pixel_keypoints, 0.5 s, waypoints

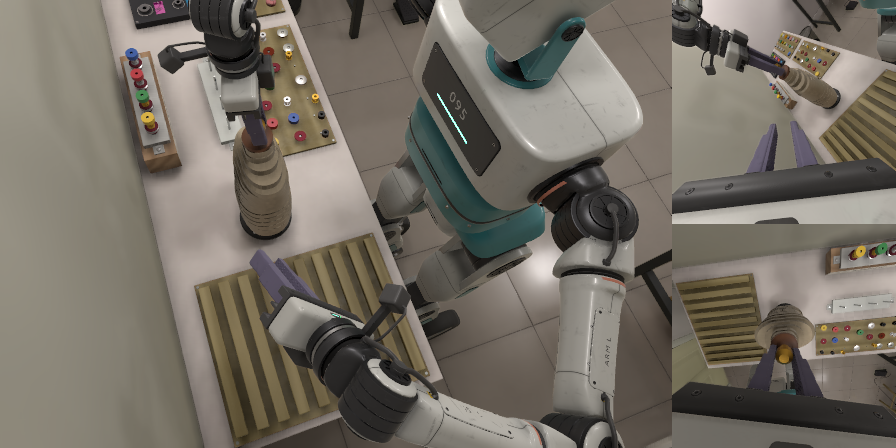R -130 -160 844, 3 38 92, -8 -92 39, 29. L -89 56 680, -50 -44 74, 65 37 66, 25. Base. Camera 1057, 8 -39 -92

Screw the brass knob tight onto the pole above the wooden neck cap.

R412281507411366504432354495 L475637500 B500500500
